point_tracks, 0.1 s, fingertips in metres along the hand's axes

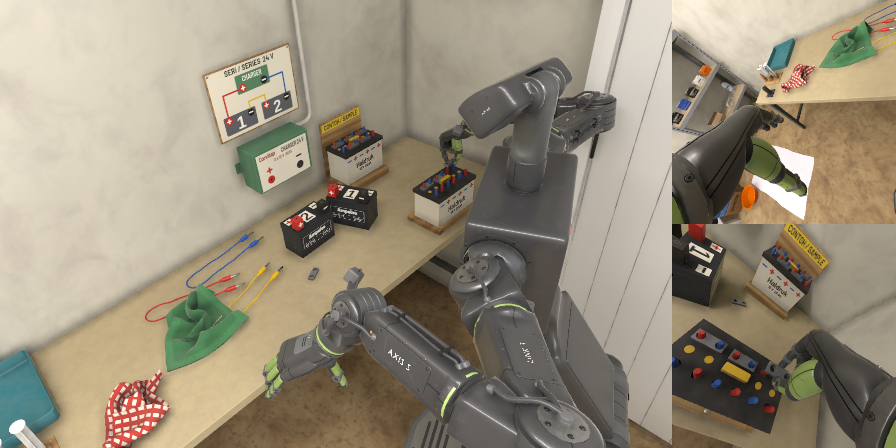R 375 -211 1623, 10 79 61, -66 -40 63, 7, tips 16 31 124, 15 61 126, 6 44 65, -10 42 57, -22 41 53. L -47 272 859, 11 79 60, 99 -1 -16, 96, tips 15 12 123, 21 -106 124, 4 -106 125, -13 -107 122, -28 -104 102. Base. Camera 1040, -10 -78 -61
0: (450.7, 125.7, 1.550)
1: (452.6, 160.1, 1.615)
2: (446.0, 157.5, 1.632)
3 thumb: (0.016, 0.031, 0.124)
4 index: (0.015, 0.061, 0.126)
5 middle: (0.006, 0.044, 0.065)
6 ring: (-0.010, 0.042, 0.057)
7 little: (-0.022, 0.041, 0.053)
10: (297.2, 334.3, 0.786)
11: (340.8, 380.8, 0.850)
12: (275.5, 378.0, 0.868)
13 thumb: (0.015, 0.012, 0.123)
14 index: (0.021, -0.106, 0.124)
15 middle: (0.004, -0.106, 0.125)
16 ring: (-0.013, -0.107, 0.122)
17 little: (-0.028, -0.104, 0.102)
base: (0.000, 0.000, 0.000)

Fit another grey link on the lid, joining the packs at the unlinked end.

0: (450.5, 129.2, 1.557)
1: (451.7, 162.9, 1.624)
2: (446.8, 160.9, 1.636)
3 thumb: (0.017, 0.039, 0.122)
4 index: (0.016, 0.054, 0.124)
5 middle: (0.006, 0.044, 0.064)
6 ring: (-0.011, 0.042, 0.058)
7 little: (-0.021, 0.041, 0.053)
10: (297.1, 334.2, 0.787)
11: (340.8, 380.7, 0.850)
12: (275.5, 378.0, 0.869)
